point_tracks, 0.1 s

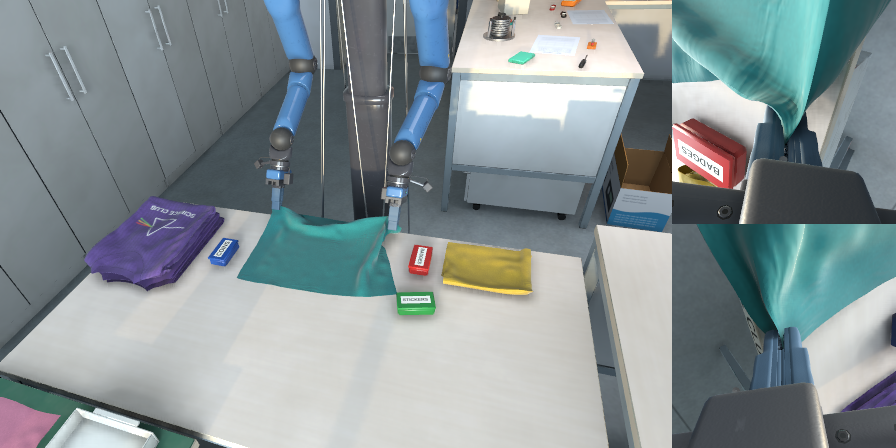R -199 -61 1486, -10 98 19, -32 15 -93, 3. L 176 6 1355, -10 98 19, 33 -15 93, 7. Base. Camera 1713, -8 -77 -63
0: (278.5, 169.3, 1.464)
1: (277.4, 204.5, 1.497)
2: (274.4, 205.2, 1.476)
10: (397.0, 186.1, 1.333)
11: (393.0, 224.1, 1.368)
12: (391.3, 225.4, 1.343)
base: (0.000, 0.000, 0.000)

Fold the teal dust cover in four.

0: (278.4, 169.7, 1.466)
1: (277.5, 204.9, 1.498)
2: (274.8, 205.6, 1.479)
10: (398.2, 187.2, 1.333)
11: (394.3, 225.2, 1.368)
12: (392.5, 226.6, 1.343)
